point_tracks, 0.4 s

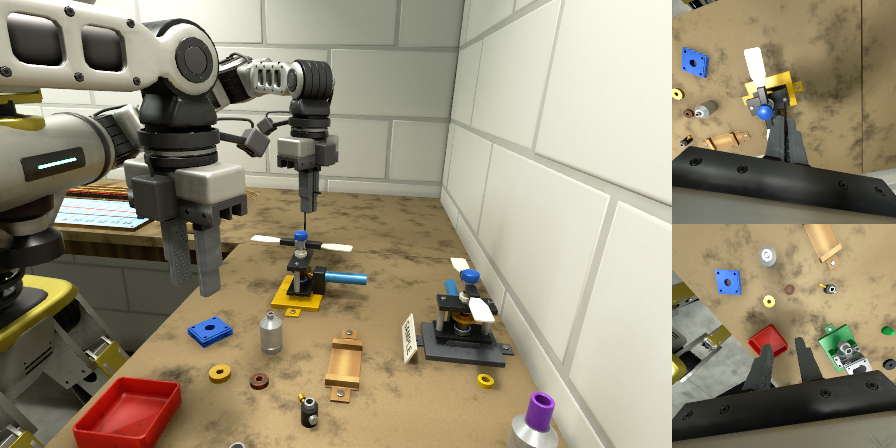R -147 56 396, -3 94 33, 89 18 -43, 30. L -49 -34 681, -4 94 33, 57 -25 78, 2. Base. Camera 1210, 3 -94 -33
0: (181.9, 162.1, 0.356)
1: (177.3, 271.3, 0.407)
2: (212.3, 282.6, 0.385)
10: (308.5, 135.9, 0.642)
11: (311.6, 202.9, 0.690)
12: (303.7, 205.5, 0.672)
base: (0.000, 0.000, 0.000)

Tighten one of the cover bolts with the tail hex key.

0: (182.7, 162.1, 0.356)
1: (177.2, 271.3, 0.407)
2: (212.4, 282.8, 0.385)
10: (308.2, 144.8, 0.646)
11: (310.9, 210.9, 0.693)
12: (303.9, 213.4, 0.678)
